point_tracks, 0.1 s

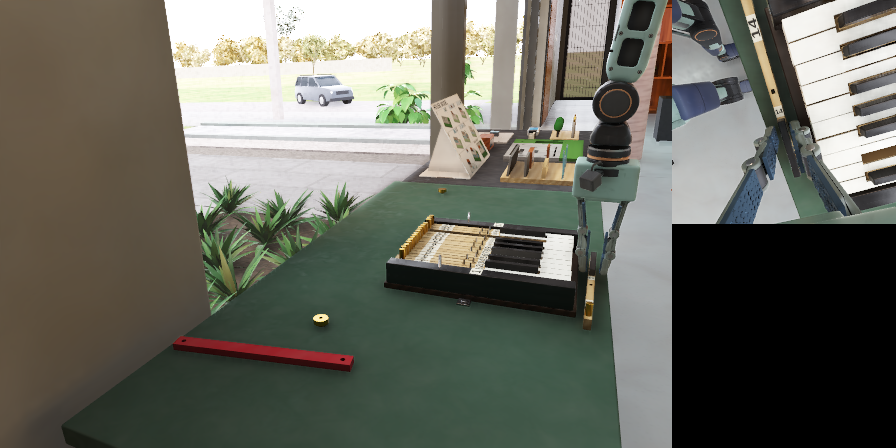R 465 66 896, 5 94 33, -88 -11 46, 20. Base. Camera 405, -5 -94 -32
0: (601.8, 195.4, 0.856)
1: (605.8, 261.2, 0.887)
2: (581.0, 257.9, 0.905)
base: (0.000, 0.000, 0.000)

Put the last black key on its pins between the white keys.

0: (601.9, 194.9, 0.856)
1: (599.6, 259.8, 0.891)
2: (587.2, 258.2, 0.900)
